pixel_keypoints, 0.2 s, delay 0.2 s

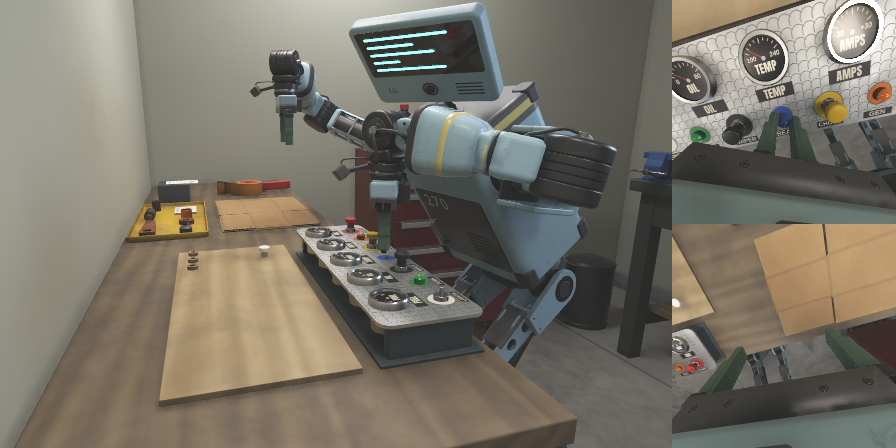R -142 -244 1325, 0 97 24, -22 -23 95, 110. L 92 34 876, 0 97 23, 19 -23 96, 17. Base. Camera 1152, 0 -97 -24

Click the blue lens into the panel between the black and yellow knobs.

L551440498550531490549536508 B500500500
